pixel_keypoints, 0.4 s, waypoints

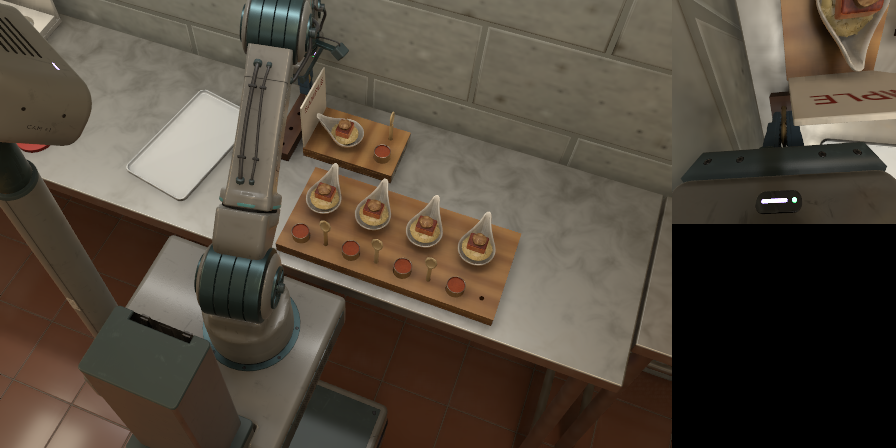R -65 -300 1621, 2 52 85, -38 79 -48, 7. Base. Camera 1279, -1 -53 -85

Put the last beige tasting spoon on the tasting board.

R465210474471267475467277477 B500500500
